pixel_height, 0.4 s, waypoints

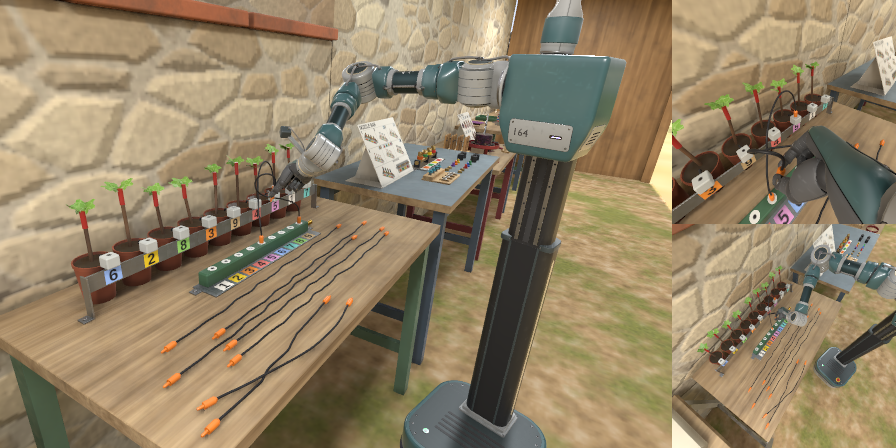R -158 353 1113, -63 78 -1, -1 0 100, 0, tips 16 36 124, 16 59 125, 7 45 63, -10 42 56, -22 42 51. Base. Camera 558, 2 37 93, 100 -6 0

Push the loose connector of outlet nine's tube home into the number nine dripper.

R250192186500500500499t502513496i502487495m500500500r499500500l500500500 B500500500
